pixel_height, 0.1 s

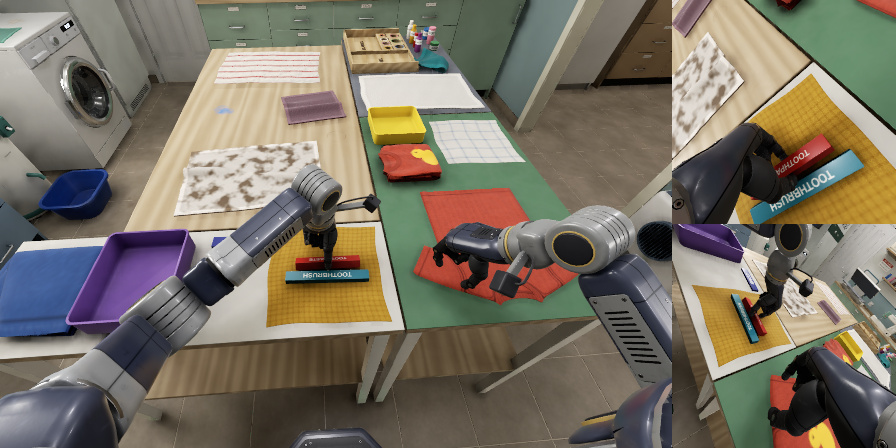R 219 495 301, 0 100 0, -61 0 79, 28, tips 15 17 124, 15 76 125, 7 44 74, -10 40 66, -22 39 59. L -20 597 396, 1 90 -44, 4 -44 -90, 10, tips 16 -30 124, 16 -63 125, 7 -46 63, -10 -43 56, -22 -42 51. Base. Camera 620, 0 76 65, 100 0 0

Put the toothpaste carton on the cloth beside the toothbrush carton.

R452271125500500500499t500500500i500500500m500500500r500500500l500500500 L326259024500500500490t501492498i501509498m500501501r500500500l500500500
